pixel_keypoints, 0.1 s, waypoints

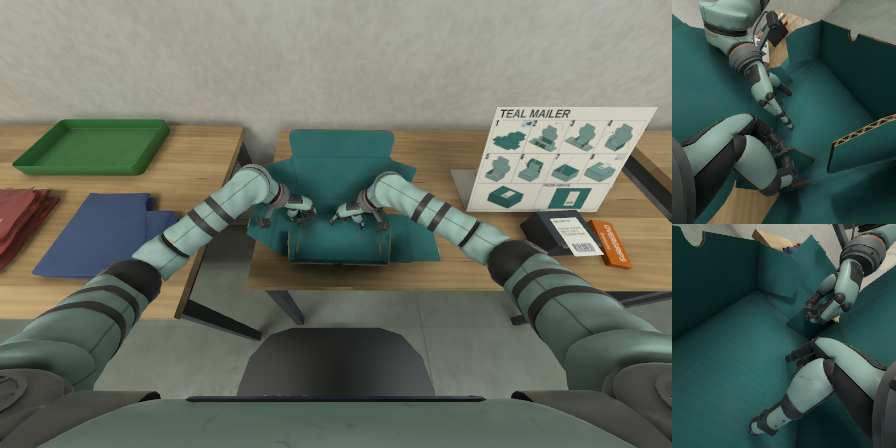R 32 4 690, 0 53 85, -98 -15 9, 59, tips 13 -10 103, 13 87 104, 5 37 63. L -92 -12 659, 0 53 85, -95 27 -17, 0, tips 14 -30 90, 16 -42 91, 6 -38 52. Base. Head 0 52. Camera 596, 0 -54 -84

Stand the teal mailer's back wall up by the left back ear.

R511468512520506510500502509t502505501i502487503m500500500 L463456514465496511471493511t503481489i504516486m500501501 B500500500 E498499
